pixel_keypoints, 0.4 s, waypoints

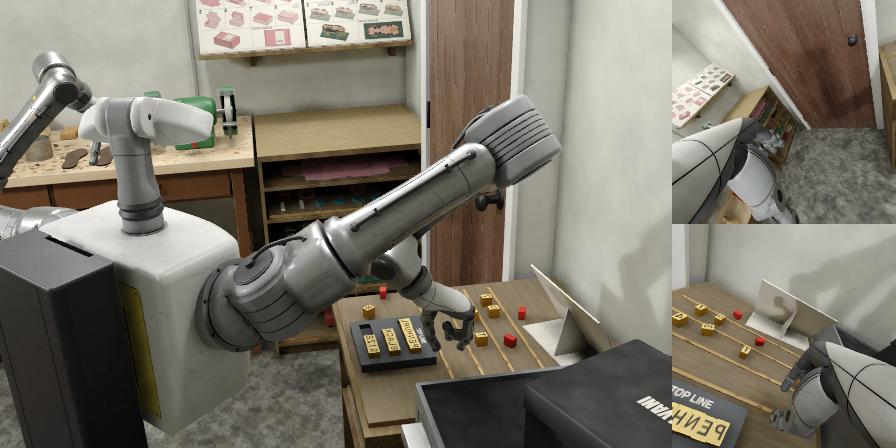R 208 221 1351, 4 88 46, 100 -3 -3, 15, tips 15 29 134, 16 73 135, 7 47 79, -11 43 71. L -503 -163 1689, 5 92 39, -64 33 -70, 104, tips 9 10 133, 25 -112 135, 6 -113 135, -11 -113 131. Camera 823, -5 -92 -39

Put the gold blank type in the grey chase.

R659615472649702469665702468t499500500i500499500m499500501r500500500 L274318500260404500305384500
